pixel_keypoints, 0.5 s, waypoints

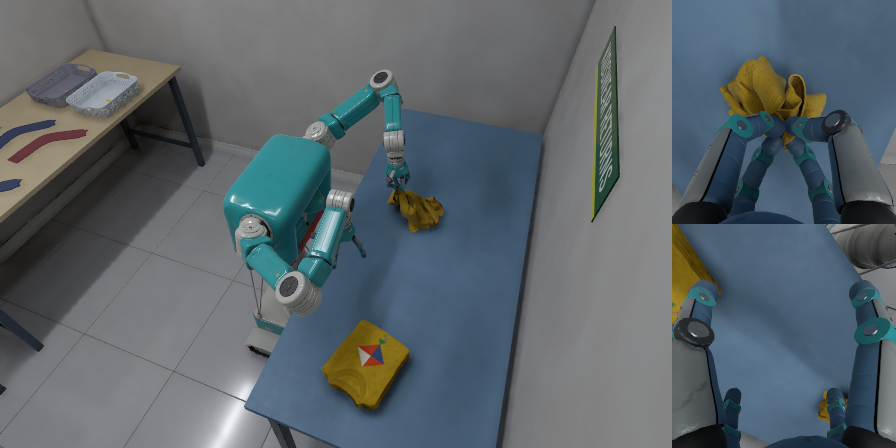R 21 79 1414, 4 66 75, 37 -71 60, 126, tips 0 -73 123, 72 0 123, 0 72 123, -72 0 123. L 241 -141 1675, 18 69 70, -91 39 -15, 5, tips 0 10 119, 7 0 119, 0 -9 118, -8 0 119. Base. Camera 1383, -4 -66 -75

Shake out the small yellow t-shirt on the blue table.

R504499500 L557371461563412459566411457t500479484i471500473m500530474r531500472 B500500500
